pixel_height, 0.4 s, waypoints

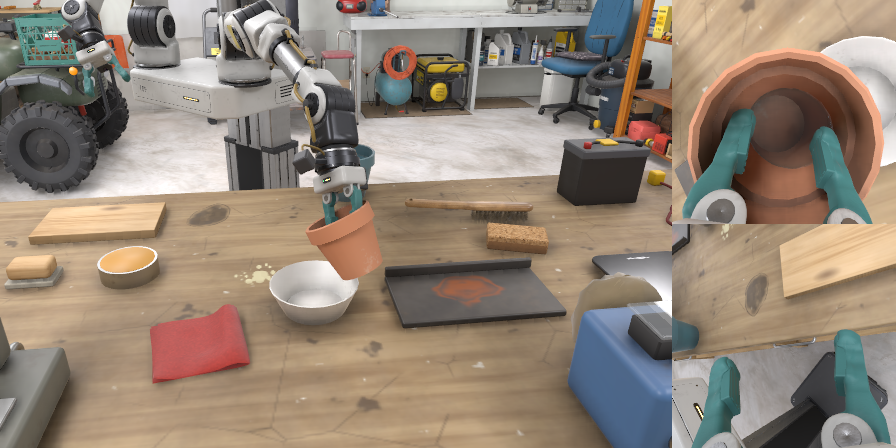R -519 246 1257, 42 70 -58, -91 35 -23, 72. L 13 363 735, 12 84 -54, -64 48 60, 43. Camera 498, 0 43 90, 100 0 0

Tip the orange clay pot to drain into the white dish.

R106082252500500500500 L350232137496499496529
